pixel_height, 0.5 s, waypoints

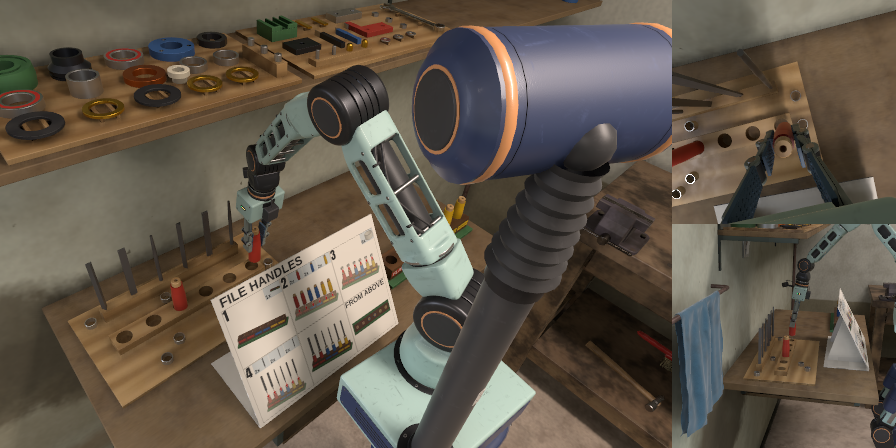R -134 821 861, -12 98 13, 72 0 70, 28. Base. Camera 942, 6 65 75, 100 -9 0

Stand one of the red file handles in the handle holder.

R304223170499501499472 B500500500
